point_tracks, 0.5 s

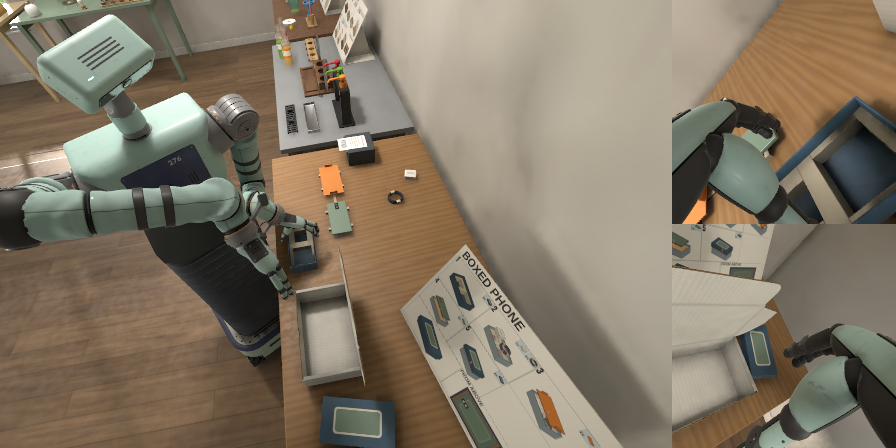R -131 114 680, 9 60 79, 61 59 -52, 81, tips 13 -10 103, 18 89 104, 3 90 105. L -117 44 1029, 9 60 79, -98 19 -3, 81, tips 12 17 100, 18 -95 101, 4 -95 102. Base. Camera 1692, -9 -60 -79
0: (259.1, 245.7, 0.585)
1: (263.3, 260.6, 0.707)
2: (287.2, 292.2, 0.654)
3: (0.013, -0.010, 0.103)
4: (0.018, 0.089, 0.104)
5: (0.003, 0.090, 0.105)
10: (292.1, 213.5, 0.933)
11: (284.2, 239.3, 1.027)
12: (314.4, 233.5, 1.030)
13: (0.012, 0.017, 0.100)
14: (0.018, -0.095, 0.101)
15: (0.004, -0.095, 0.102)
base: (0.000, 0.000, 0.000)

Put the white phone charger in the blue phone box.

0: (259.0, 245.7, 0.585)
1: (263.2, 260.6, 0.707)
2: (287.1, 292.2, 0.654)
10: (291.4, 212.0, 0.926)
11: (283.6, 238.1, 1.020)
12: (314.0, 232.2, 1.023)
15: (0.004, -0.094, 0.102)
